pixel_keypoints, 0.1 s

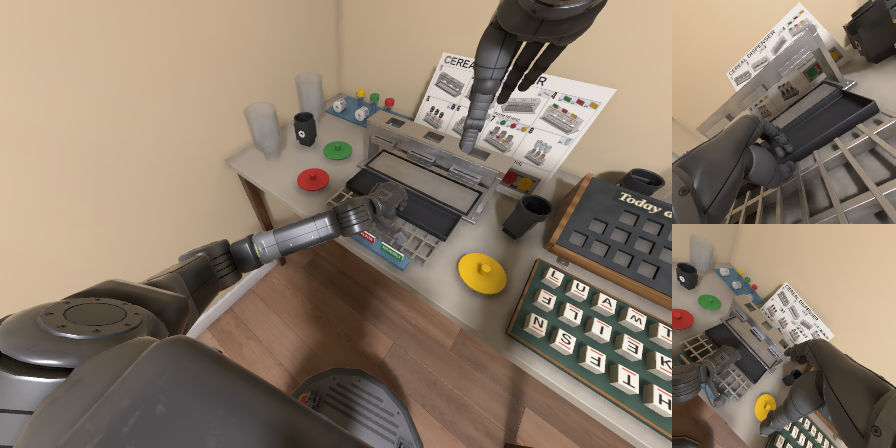R 170 -133 301, 4 61 79, 43 -72 54, 96, tips 15 -12 123, 21 106 124, 4 106 125, -13 107 122, -28 104 102. L 166 -38 688, 32 29 90, -56 82 -6, 11, tips 15 -34 124, 24 -61 126, 6 -61 126, -10 -40 66, -22 -39 60. Base. Head 26 48. Camera 545, -4 -61 -79

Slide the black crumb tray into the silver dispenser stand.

R695137499 L553453502556484502560473502t500497501i500506500m500506500r500500500l501500500 B500500500
